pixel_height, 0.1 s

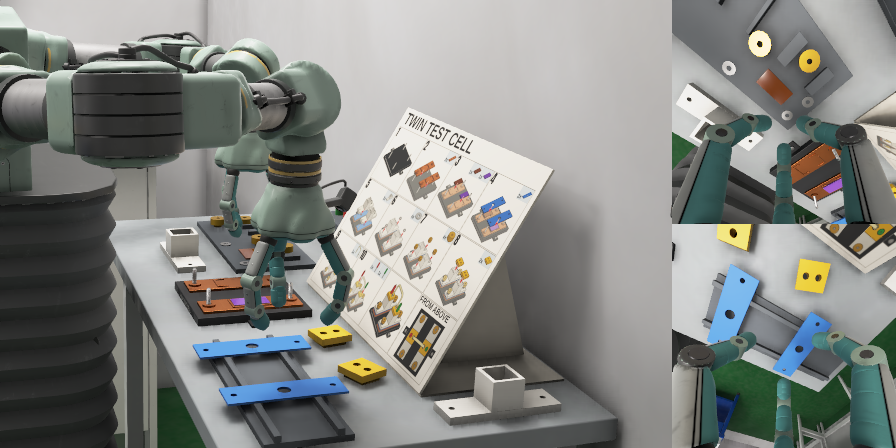R -36 435 1210, -1 100 0, 32 0 -95, 72, tips 0 -44 147, 38 22 146, -38 22 146. L -123 464 1666, 0 100 0, 100 0 7, 34, tips 0 25 147, 22 -12 147, -22 -12 147. Base. Camera 535, 1 27 96, 100 -4 0

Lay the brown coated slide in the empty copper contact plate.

R289307099500500500501t500501500i501500500m500500500 L245219068500475500501t500500500i500500500m500500500 B500500500
